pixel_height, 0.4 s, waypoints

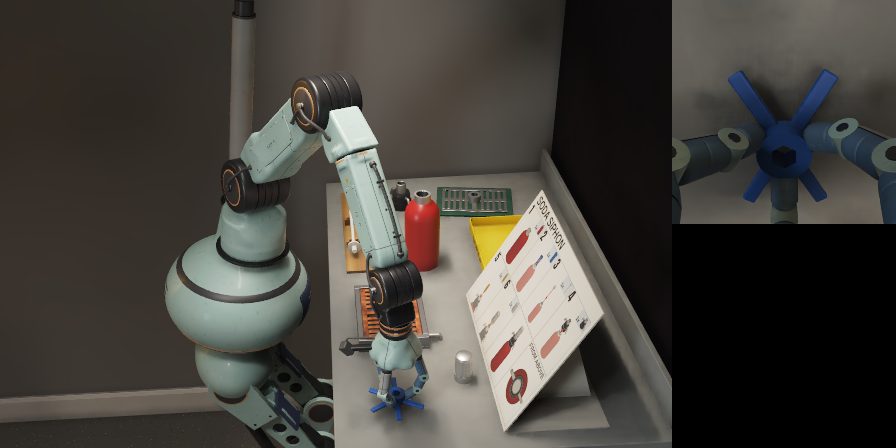R 60 1087 1164, -1 100 1, 48 0 88, 28, tips 0 -22 146, 19 11 146, -19 11 146. Base. Camera 1124, -3 52 85, 100 5 0

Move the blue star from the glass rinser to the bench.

R396400014499500500485t500505498i493496497m507496497 B500500500
